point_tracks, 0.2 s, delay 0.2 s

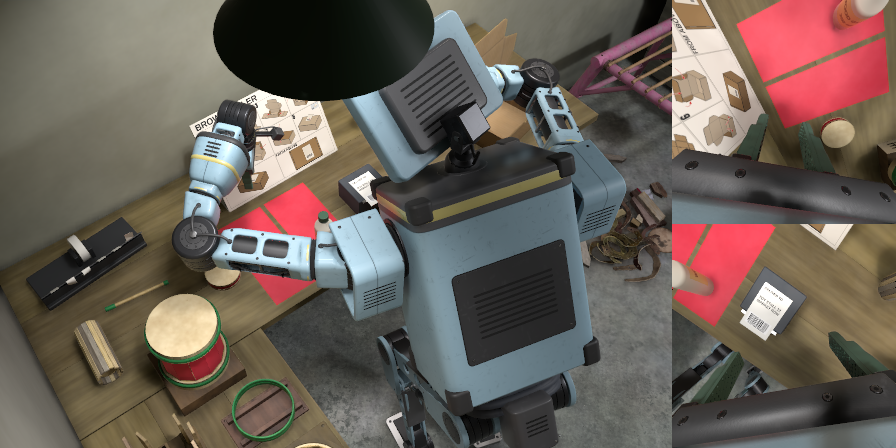R 152 -181 1807, -24 54 81, 11 -81 58, 110. L -215 -116 1766, 3 59 81, 1 81 -59, 40. Base. Camera 1531, -3 -59 -81
0: (410.7, 120.4, 1.711)
1: (393.7, 171.2, 1.770)
2: (396.8, 132.6, 1.845)
10: (241.5, 143.0, 1.669)
11: (247.4, 185.4, 1.748)
12: (249.0, 166.6, 1.783)
base: (0.000, 0.000, 0.000)

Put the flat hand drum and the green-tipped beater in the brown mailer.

0: (402.4, 124.4, 1.699)
1: (382.1, 174.3, 1.758)
2: (389.4, 136.1, 1.833)
10: (241.4, 143.1, 1.669)
11: (247.3, 185.5, 1.748)
12: (248.9, 166.6, 1.783)
